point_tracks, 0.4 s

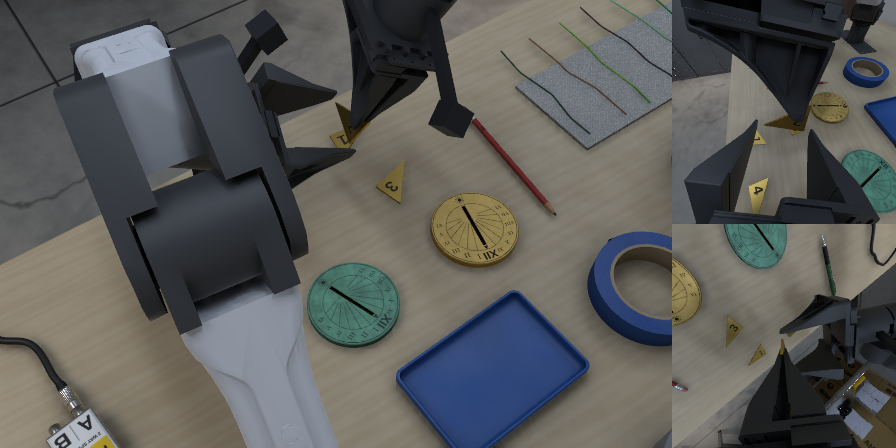R 23 -100 672, -50 48 72, -82 0 -57, 2. L -2 -98 690, 82 1 58, 26 89 -38, 66. Camera 617, -3 -57 -82
0: (435.7, 31.2, 0.586)
1: (368.9, 118.4, 0.678)
2: (350.1, 116.3, 0.666)
10: (220.4, 110.0, 0.621)
11: (344.6, 159.6, 0.674)
12: (321.6, 86.1, 0.707)

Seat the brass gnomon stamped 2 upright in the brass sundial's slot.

0: (436.1, 31.6, 0.586)
1: (368.4, 118.6, 0.678)
2: (351.4, 116.7, 0.667)
10: (207.6, 107.7, 0.612)
11: (334.7, 157.6, 0.665)
12: (311.6, 83.4, 0.697)
